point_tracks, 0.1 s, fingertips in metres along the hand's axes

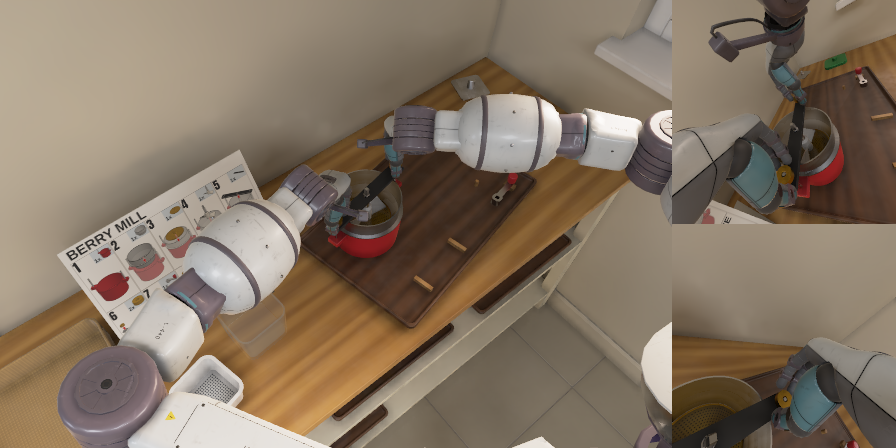R 138 -146 1272, 4 57 82, 3 -82 57, 31, tips 21 32 154, 34 83 154, 9 84 154. L 0 -13 1185, 3 57 82, -20 81 -55, 33, tips 22 -31 154, 34 -83 155, 9 -84 155. Base. Camera 1146, -2 -57 -82
0: (396.9, 124.0, 1.173)
1: (394.3, 169.2, 1.257)
2: (393.6, 152.6, 1.286)
3 thumb: (0.021, 0.032, 0.154)
4 index: (0.034, 0.083, 0.154)
5 middle: (0.009, 0.084, 0.154)
10: (333.1, 182.1, 1.086)
11: (332.4, 226.7, 1.170)
12: (337.1, 207.3, 1.199)
13 thumb: (0.022, -0.031, 0.154)
14 index: (0.034, -0.083, 0.155)
15 middle: (0.009, -0.084, 0.155)
base: (0.000, 0.000, 0.000)

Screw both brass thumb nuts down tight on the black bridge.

0: (398.1, 123.4, 1.173)
1: (398.2, 168.4, 1.257)
2: (390.9, 152.6, 1.285)
3 thumb: (0.021, 0.032, 0.153)
5 middle: (0.009, 0.083, 0.154)
10: (333.8, 181.8, 1.085)
11: (336.2, 226.1, 1.170)
12: (333.5, 206.8, 1.199)
14 index: (0.033, -0.083, 0.155)
15 middle: (0.009, -0.085, 0.155)
